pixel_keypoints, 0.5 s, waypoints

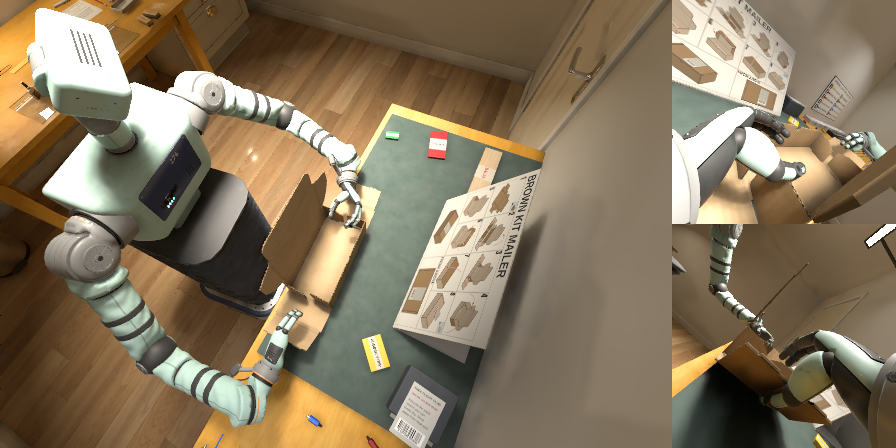R -108 252 802, 38 -28 88, 28 -87 -40, 50, tips 13 7 105, 18 70 106, 3 70 106. L 9 -13 900, -56 82 -16, -81 -49 33, 39, tips 13 -14 104, 18 -66 105, 4 -66 105. Base. Camera 1734, -7 -42 -91

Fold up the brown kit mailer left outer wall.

R433664456458635461463605463t500502500i500500500m500500500 L525444508493484507513502505t494503500i500500500m498500500 B500500500
